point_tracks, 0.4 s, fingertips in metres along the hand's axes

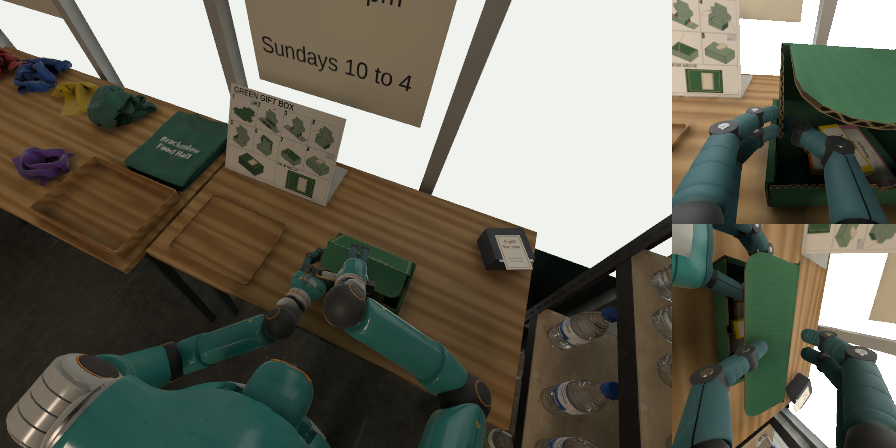R 50 97 768, 15 -17 97, 18 -96 -19, 37, tips 0 -27 145, 12 27 147, -12 27 147. L -20 92 892, 45 -56 69, 89 39 -25, 0, tips 0 4 143, 12 -11 146, -12 -11 145. Base. Camera 904, 2 -56 -83
0: (350.7, 281.4, 0.651)
1: (353.9, 275.3, 0.773)
2: (358.5, 252.7, 0.762)
3 thumb: (0.000, -0.027, 0.145)
4 index: (0.012, 0.027, 0.147)
5 middle: (-0.012, 0.027, 0.147)
10: (305.4, 287.2, 0.809)
11: (330.8, 258.1, 0.889)
12: (324.4, 255.1, 0.895)
13 thumb: (0.000, 0.004, 0.143)
14 index: (0.012, -0.011, 0.146)
15 middle: (-0.012, -0.011, 0.145)
base: (0.000, 0.000, 0.000)

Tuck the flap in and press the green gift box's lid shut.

0: (351.4, 284.4, 0.668)
1: (354.2, 278.1, 0.790)
2: (358.6, 255.9, 0.779)
4 index: (0.012, 0.026, 0.147)
10: (305.6, 287.2, 0.808)
11: (331.1, 258.3, 0.889)
12: (324.8, 255.3, 0.894)
13 thumb: (0.000, -0.007, 0.136)
14 index: (0.012, -0.002, 0.143)
15 middle: (-0.012, -0.006, 0.144)
